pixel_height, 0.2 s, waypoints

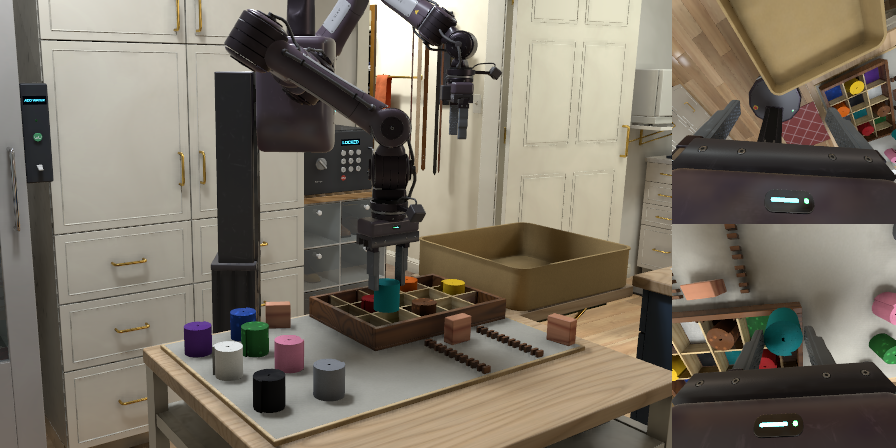R 99 386 1317, 0 100 0, -83 0 -56, 51. L 301 150 1818, 0 100 0, 2 0 -100, 110. Base. Camera 523, 0 21 98, 100 -1 0

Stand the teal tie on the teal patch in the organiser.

R391273137500500500490 L456131373500500500500 B500500500
